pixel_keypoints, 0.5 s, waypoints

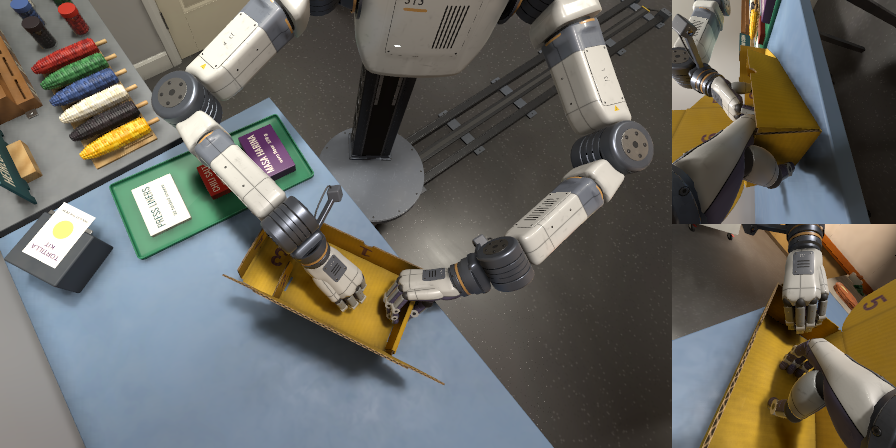R 10 119 726, -5 36 93, 81 55 -17, 46, tips 15 16 124, 21 76 125, 4 77 125, -13 78 122, -27 79 109. L 132 177 703, -29 81 51, 92 38 -7, 6, tips 14 -34 124, 20 -54 124, 4 -57 124, -12 -59 121, -27 -60 109. Base. Camera 1537, 5 -36 -93

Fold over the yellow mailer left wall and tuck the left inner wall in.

R507565517491573514515599516t499503500i500501500m500500500r500500500l500501500 L597578513565637514557630511t499489496i500501499m500500500r500500500l501500500 B500500500
